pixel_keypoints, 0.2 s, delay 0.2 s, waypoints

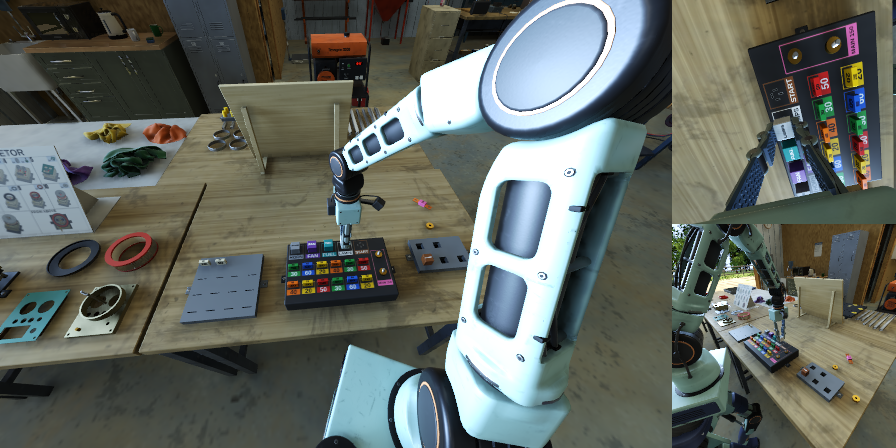R 28 45 696, 0 64 77, 10 76 -64, 26. Base. Camera 657, 0 -64 -77

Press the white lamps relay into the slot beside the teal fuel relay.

R509485512507519499508527523 B500500500
